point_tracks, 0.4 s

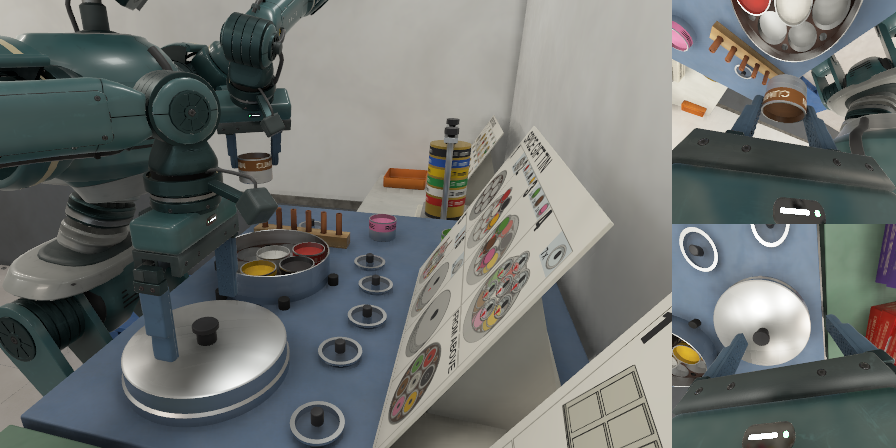R -142 93 462, -1 93 36, -26 35 -90, 110. L -137 -111 746, -11 63 77, -97 11 -23, 56. Base. Camera 365, 0 -93 -36
0: (186.2, 202.9, 0.418)
1: (228.7, 282.5, 0.521)
2: (161.3, 349.6, 0.403)
10: (251.2, 96.7, 0.654)
11: (230.5, 158.7, 0.738)
12: (276.1, 155.4, 0.755)
base: (0.000, 0.000, 0.000)

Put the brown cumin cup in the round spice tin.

0: (186.2, 203.2, 0.418)
1: (228.7, 282.7, 0.521)
2: (161.3, 349.9, 0.403)
10: (258.2, 151.6, 0.690)
11: (231.7, 207.4, 0.761)
12: (267.9, 201.1, 0.791)
